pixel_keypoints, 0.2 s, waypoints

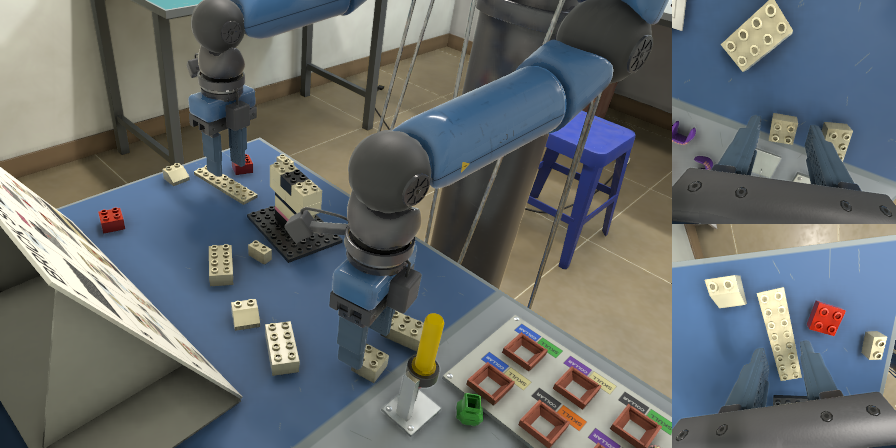R -181 -102 943, -6 80 59, 67 -40 62, 38. L 34 131 657, -7 80 59, 55 -47 69, 52. Base. Camera 539, 7 -80 -59

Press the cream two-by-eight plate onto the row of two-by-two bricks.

R386306501376417501404399501 L540549500 B500500500
